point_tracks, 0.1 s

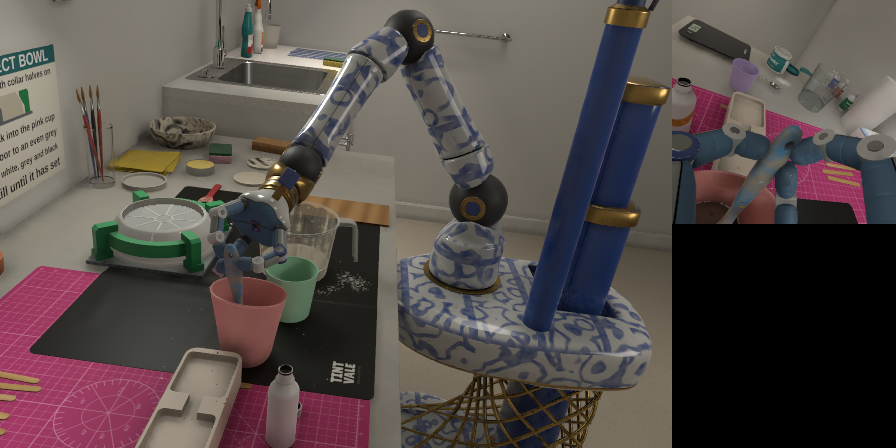R -148 54 755, -35 58 -73, -94 -24 26, 15, tips 0 -20 130, 10 8 130, -11 8 130. Base. Camera 549, 10 -91 -41
0: (263.9, 212.1, 0.843)
1: (235.5, 266.7, 0.751)
2: (212.1, 260.0, 0.760)
3: (0.000, -0.020, 0.130)
4: (0.010, 0.008, 0.130)
5: (-0.011, 0.008, 0.130)
base: (0.000, 0.000, 0.000)

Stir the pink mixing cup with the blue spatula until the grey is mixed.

0: (262.6, 215.7, 0.848)
1: (230.0, 263.0, 0.751)
2: (216.2, 259.9, 0.757)
3: (0.000, -0.008, 0.125)
4: (0.007, -0.005, 0.124)
5: (-0.008, -0.004, 0.123)
